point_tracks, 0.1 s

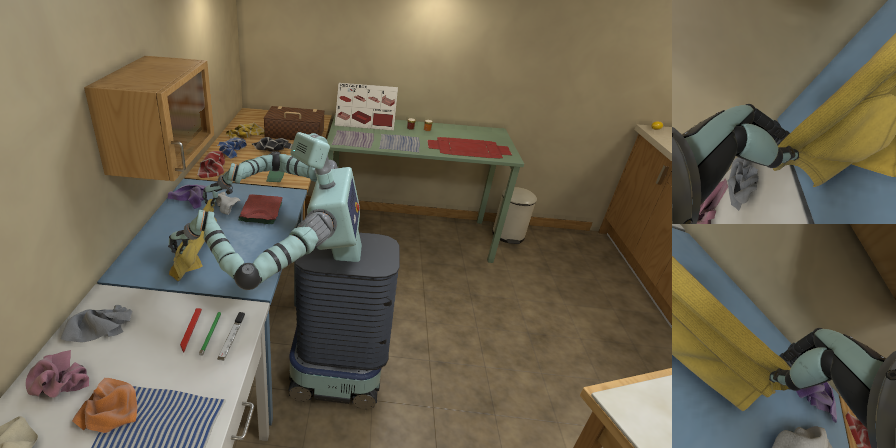R -569 -93 2148, -21 81 54, -97 -24 -3, 1, tips 13 33 105, 18 46 105, 4 46 105. L -608 104 1834, -21 81 54, 97 24 3, 1, tips 13 -30 105, 18 -44 106, 4 -43 106. Base. Camera 1227, 5 -84 -54
0: (210.9, 179.3, 2.083)
1: (211.3, 202.9, 2.148)
2: (206.7, 201.8, 2.148)
3: (0.013, 0.033, 0.105)
4: (0.018, 0.046, 0.105)
5: (0.004, 0.046, 0.105)
10: (178.5, 224.6, 1.769)
11: (180.0, 250.5, 1.834)
12: (174.7, 249.2, 1.834)
13: (0.013, -0.030, 0.105)
14: (0.018, -0.044, 0.106)
15: (0.004, -0.043, 0.106)
base: (0.000, 0.000, 0.000)

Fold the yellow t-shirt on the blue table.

0: (206.4, 176.2, 2.078)
1: (206.0, 199.8, 2.143)
2: (201.7, 198.7, 2.142)
3: (0.018, 0.069, 0.082)
4: (0.016, 0.022, 0.091)
5: (0.004, 0.033, 0.098)
10: (172.9, 221.0, 1.763)
11: (173.8, 247.1, 1.828)
12: (168.6, 245.7, 1.827)
13: (0.019, -0.069, 0.082)
14: (0.015, -0.018, 0.091)
15: (0.004, -0.029, 0.097)
